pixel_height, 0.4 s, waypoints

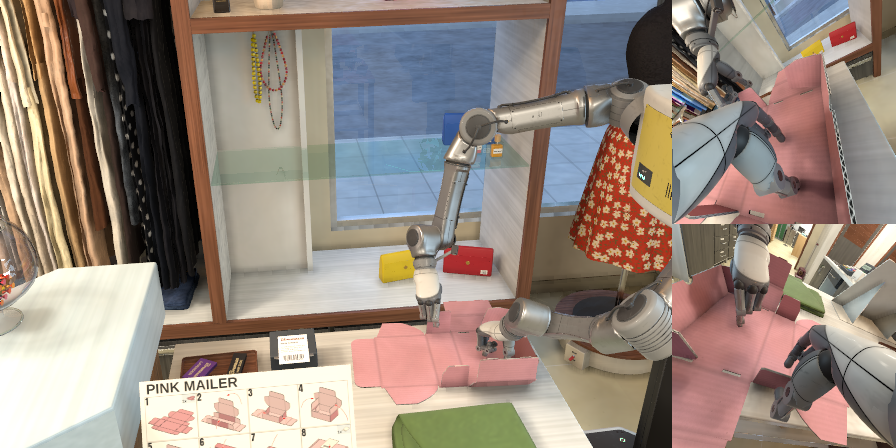R 253 1072 1522, 16 99 -1, -14 1 -99, 20, tips 16 25 122, 17 76 123, 7 47 80, -11 43 71. L 385 1100 1383, 0 100 0, 49 0 -87, 40, tips 12 -11 134, 16 -86 135, 7 -47 74, -11 -45 66. Base. Camera 1118, -1 45 89, 100 3 0

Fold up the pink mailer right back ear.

R436319046502500499499t500500500i500500500m500500501r500500500 L494364002499499500485t500494500i500505500m500499496r500499497 B500500500
